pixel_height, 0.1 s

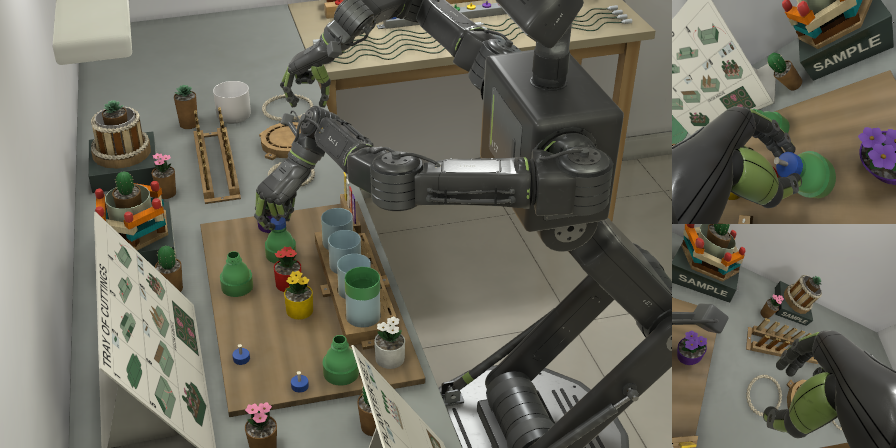R -99 1042 1883, 0 100 0, -97 0 23, 46, tips 15 16 124, 24 77 126, 6 77 125, -10 40 66, -21 39 60. L -166 1195 1659, -1 100 -1, 84 1 55, 23, tips 16 -27 124, 24 -64 125, 6 -66 125, -10 -42 56, -22 -42 51. Base. Camera 1301, -2 59 81, 100 4 0

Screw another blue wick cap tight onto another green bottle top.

R307100259t500500500i500501500m500500500l500500499 L277220102500548499485t501477493i498513496m500510496r500500500l500500500 B500500500
